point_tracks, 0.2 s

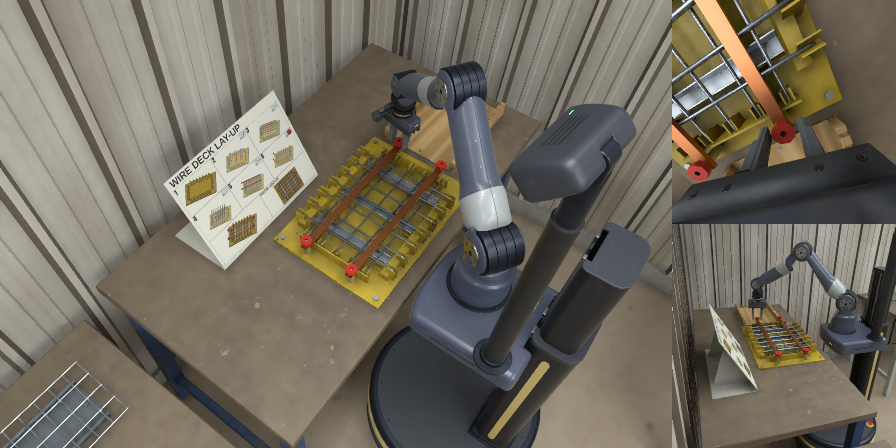R 191 -253 1782, 0 58 81, -66 -61 44, 39. Base. Camera 2220, 0 -58 -81
0: (401.5, 110.9, 1.684)
1: (404.6, 145.3, 1.769)
2: (391.0, 134.7, 1.795)
base: (0.000, 0.000, 0.000)

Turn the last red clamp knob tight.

0: (401.7, 111.2, 1.683)
1: (407.1, 142.7, 1.775)
2: (388.9, 137.3, 1.788)
